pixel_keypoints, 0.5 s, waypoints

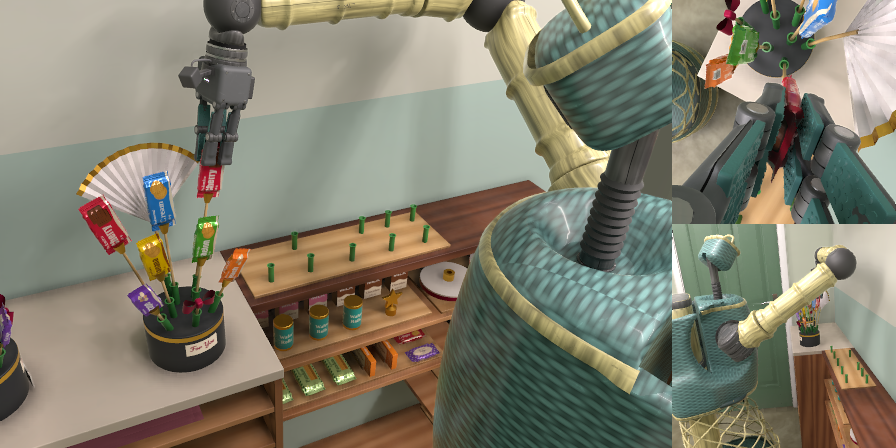R -199 -117 1036, -19 91 36, -61 -40 68, 12. Camera 815, 4 -84 -54

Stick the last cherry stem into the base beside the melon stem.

R384312511379424512371415509
